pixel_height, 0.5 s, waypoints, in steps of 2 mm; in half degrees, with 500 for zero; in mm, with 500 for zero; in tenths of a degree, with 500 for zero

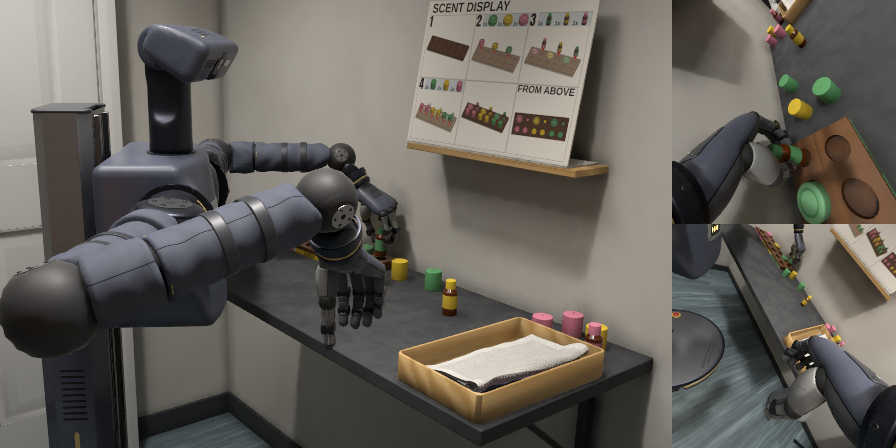R 9 369 930, 0 100 0, 32 0 95, 62, tips 15 9 125, 21 85 125, 4 85 126, -13 86 122, -27 88 109. L 116 470 1771, 16 97 18, -75 0 66, 23, tips 15 -29 124, 24 -66 125, 6 -67 125, -10 -43 56, -22 -41 51. Base. Camera 1342, 0 24 97, 100 -1 0

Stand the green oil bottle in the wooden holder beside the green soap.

R338327486500500500501t500500500i500500500m500500500r500500500l500500500 L379240434500500500485t501487497i499506498m500507498r500500500l500500500 B500500500
